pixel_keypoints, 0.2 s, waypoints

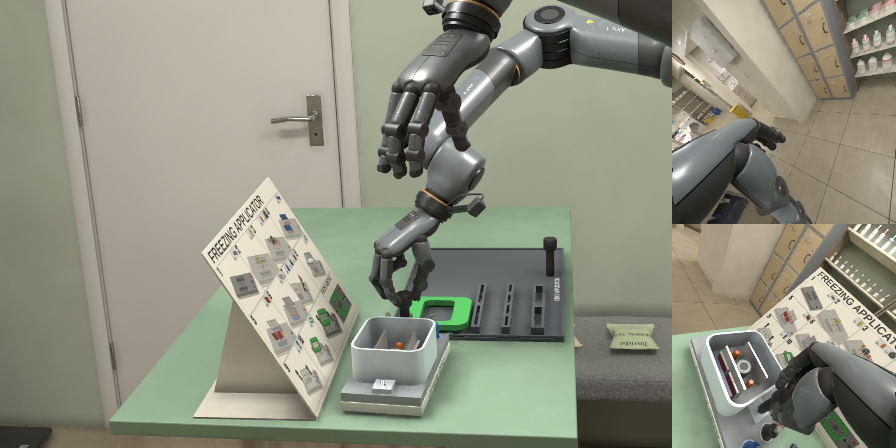R 109 113 1729, 6 96 29, -97 12 -21, 18, tips 17 28 123, 25 62 124, 6 62 124, -14 43 56. L 104 -82 1210, 7 95 30, 71 -25 66, 96, tips 17 13 122, 29 -106 123, 6 -107 125, -18 -107 121. Camera 748, -7 -95 -29

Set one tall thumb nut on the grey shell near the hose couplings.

R563498500572603499559605501t502517495i499492497m500491496r500500500 L586231500
